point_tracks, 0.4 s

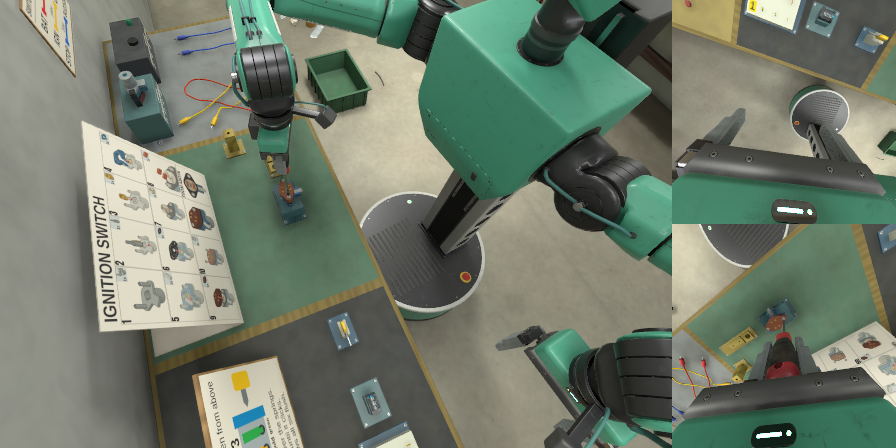R -109 -128 667, -4 44 90, -3 90 -44, 32. L 281 226 467, -3 44 90, -49 -79 37, 110. Base. Camera 765, 3 -44 -90
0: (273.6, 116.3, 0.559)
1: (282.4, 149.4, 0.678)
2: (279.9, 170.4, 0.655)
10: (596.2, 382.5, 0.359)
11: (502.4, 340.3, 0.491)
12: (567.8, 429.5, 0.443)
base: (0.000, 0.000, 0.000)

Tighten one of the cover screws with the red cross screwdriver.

0: (274.0, 119.6, 0.566)
1: (276.8, 158.6, 0.677)
2: (287.0, 165.5, 0.670)
10: (596.5, 382.5, 0.359)
11: (502.5, 340.4, 0.491)
12: (568.0, 429.7, 0.443)
